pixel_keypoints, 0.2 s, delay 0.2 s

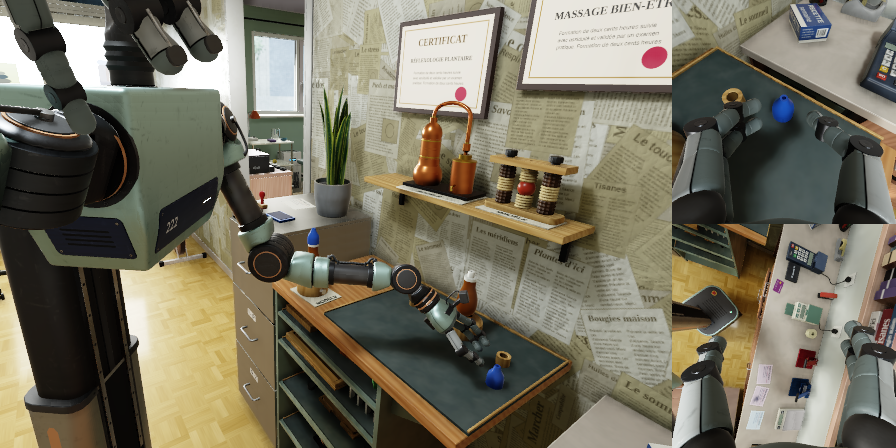R -132 -85 236, 40 84 37, 76 -7 -65, 126, tips 0 -75 146, 12 74 147, -12 74 147. L 328 291 898, 71 70 -10, -40 28 -87, 50, tips 0 34 145, 12 -33 146, -12 -33 146. Base. Camera 1497, 4 -95 -32

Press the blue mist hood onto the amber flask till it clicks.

R140069501242334501342218501 L608642500645713497647684503t500500500i500500500m500500500 B500500500
